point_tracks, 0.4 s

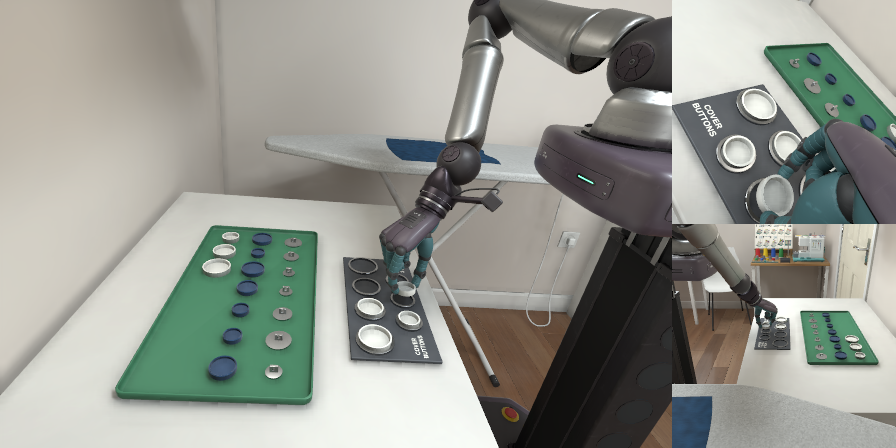R 124 109 687, -3 93 35, -85 16 -50, 20, tips 15 22 124, 15 69 125, 7 45 63, -10 43 56, -22 42 51. Camera 433, 8 -89 -44
0: (410.8, 221.2, 0.644)
1: (412.2, 280.8, 0.697)
2: (395.4, 286.2, 0.677)
3: (0.015, 0.022, 0.124)
4: (0.015, 0.069, 0.125)
5: (0.007, 0.045, 0.063)
6: (-0.010, 0.043, 0.056)
7: (-0.022, 0.042, 0.051)

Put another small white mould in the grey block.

0: (408.5, 230.5, 0.653)
1: (406.9, 289.7, 0.701)
2: (396.6, 293.1, 0.689)
3: (0.016, 0.030, 0.123)
4: (0.017, 0.060, 0.123)
6: (-0.010, 0.044, 0.055)
7: (-0.021, 0.042, 0.051)
